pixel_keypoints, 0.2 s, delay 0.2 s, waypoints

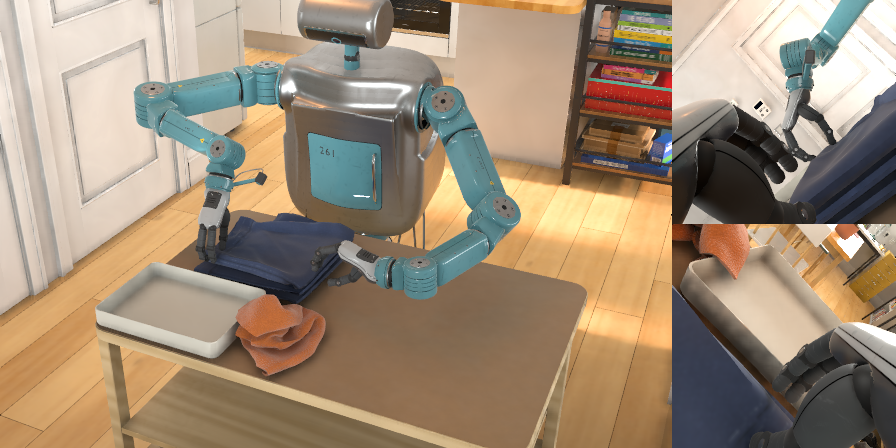R -268 60 1936, 0 88 47, -34 44 -83, 40, tips 15 20 124, 21 74 126, 4 75 125. L -21 104 1829, -68 44 59, 61 79 10, 30, tips 15 -24 124, 21 -69 125, 4 -69 126. Base. Camera 1829, 0 -88 -47

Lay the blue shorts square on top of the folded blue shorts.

R377473502387534502375553502t500500500i500500500m500500500 L528537500497587500481555500t500501500i500500500m500499499 B500500500
